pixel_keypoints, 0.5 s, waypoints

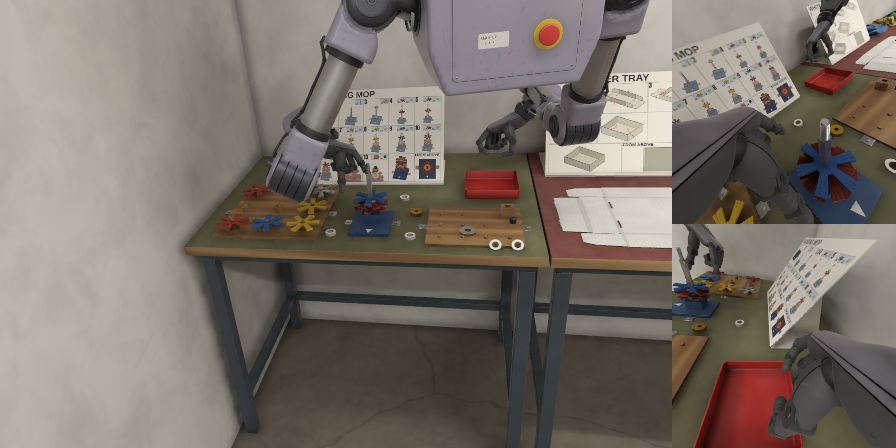R 468 -196 1590, -11 98 14, -79 -17 58, 21, tips 15 22 108, 23 71 109, 5 43 74, -11 40 66, -27 37 59. L 48 -118 1470, 35 90 24, -55 41 -73, 72, tips 15 12 123, 26 -105 124, 5 -44 74, -11 -40 66, -27 -38 59. Base. Camera 1494, -10 -88 -47

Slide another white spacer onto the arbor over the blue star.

R663338500665400498649398502t499499500i500500500m500500500r500500499l500500500 L489375497504442504511427500t500485501i499513501m500500500r500500500l500500500 B500500500
